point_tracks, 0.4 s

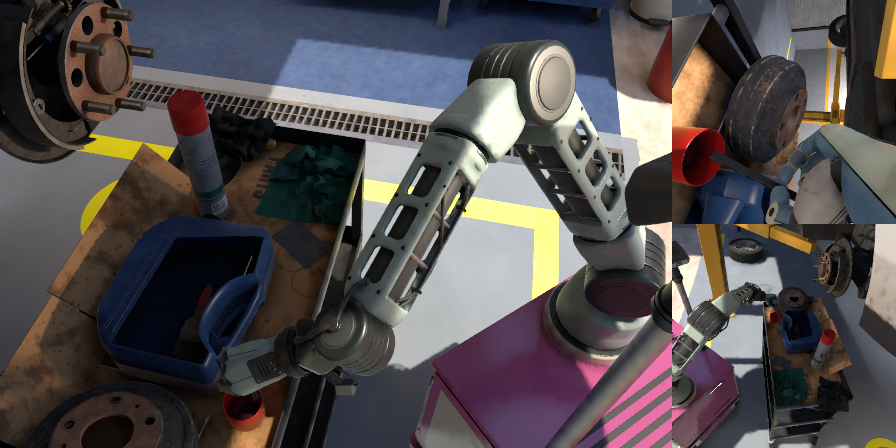R -144 204 831, -47 3 88, -78 45 -44, 0, tips 14 29 91, 16 45 92, 5 38 54, -8 35 48, -18 34 44. Camera 1705, -1 -63 -78
0: (265.3, 382.5, 0.725)
1: (240.4, 361.3, 0.835)
2: (228.5, 369.0, 0.826)
3: (0.014, 0.029, 0.091)
4: (0.016, 0.045, 0.092)
5: (0.005, 0.038, 0.054)
6: (-0.008, 0.035, 0.048)
7: (-0.018, 0.034, 0.044)

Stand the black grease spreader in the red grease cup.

0: (270.7, 403.4, 0.728)
1: (235.8, 372.3, 0.830)
2: (224.9, 381.7, 0.821)
3: (0.015, 0.033, 0.088)
4: (0.017, 0.040, 0.090)
6: (-0.008, 0.035, 0.049)
